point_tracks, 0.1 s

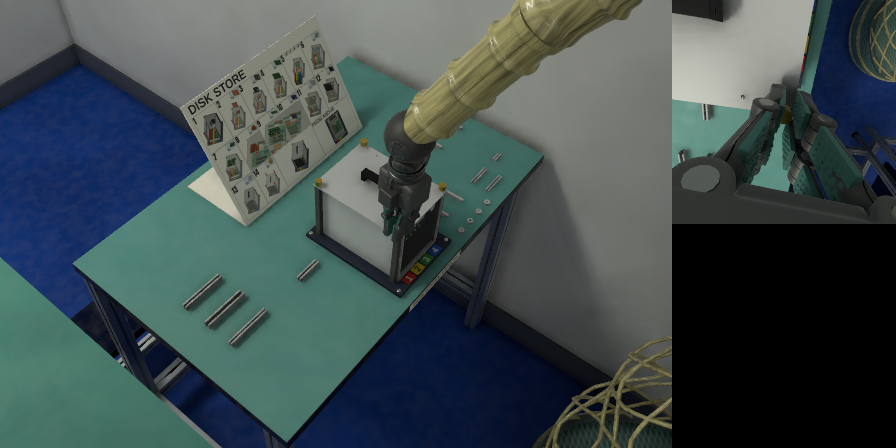R 119 4 1293, -1 64 77, 67 58 -47, 10. Base. Camera 1187, 0 -64 -77
0: (403.5, 181.7, 1.201)
1: (392.5, 220.7, 1.300)
2: (403.8, 229.9, 1.287)
base: (0.000, 0.000, 0.000)

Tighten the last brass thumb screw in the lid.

0: (403.5, 181.7, 1.200)
1: (388.5, 219.5, 1.301)
2: (407.8, 231.3, 1.283)
